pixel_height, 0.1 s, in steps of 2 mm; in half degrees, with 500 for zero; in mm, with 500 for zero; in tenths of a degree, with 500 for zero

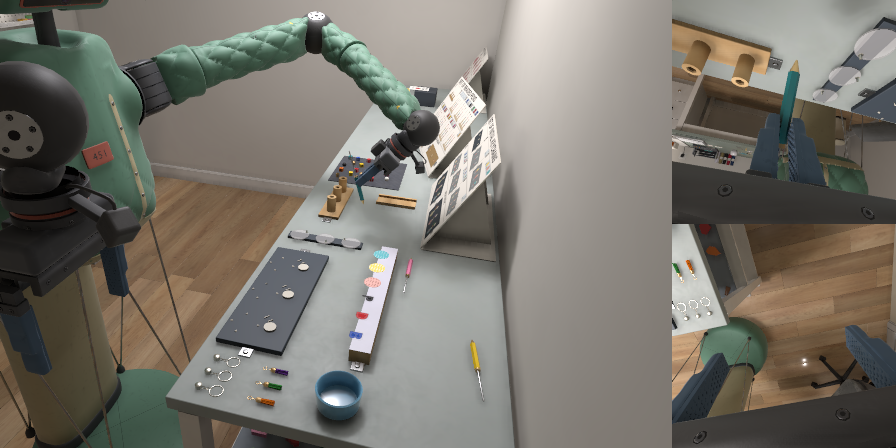R -244 335 386, 0 100 0, -23 0 -97, 110. L 91 520 1185, -66 75 11, -17 0 -98, 10. Base. Camera 1526, 2 48 87, 100 -4 0

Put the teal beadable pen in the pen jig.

R080318596500500500500 L353171504501479516496 B500500500
